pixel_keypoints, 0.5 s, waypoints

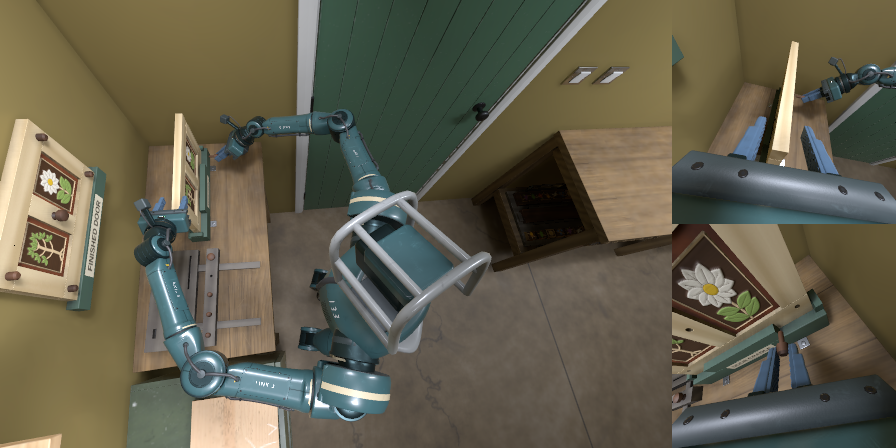R -437 -254 1131, -80 38 46, -3 -80 60, 15. L -466 -64 866, -19 -62 76, 98 -8 17, 50. Base. Camera 1132, 13 -34 -93

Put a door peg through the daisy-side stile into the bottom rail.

R399368540377394534377388524 L328504500351464500325466500
